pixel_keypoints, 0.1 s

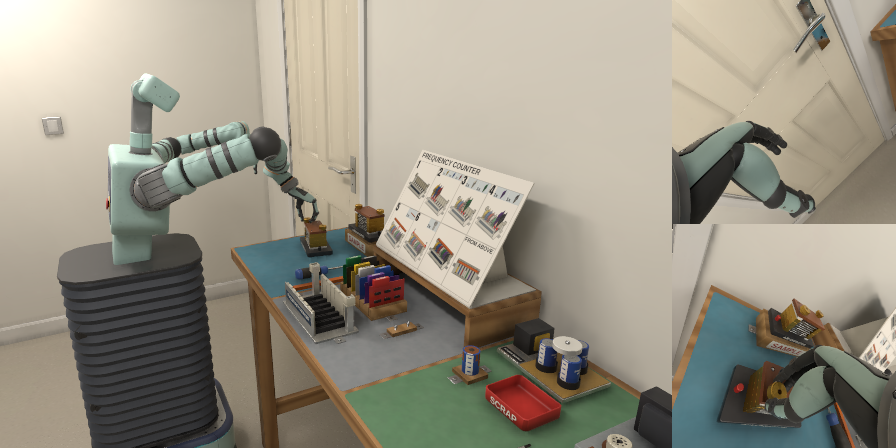R -96 -18 1753, 2 94 34, 96 7 -26, 18, tips 12 23 105, 18 53 106, 4 53 105. L -304 -228 2208, 3 94 33, -91 16 -38, 66, tips 13 0 104, 18 -78 105, 3 -79 106. Base. Camera 658, -2 -94 -33

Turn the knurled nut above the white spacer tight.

R469440500469490501473491498t503518494i499487495m500495498 L426377500t500500500i500501500m500500500 B500500500
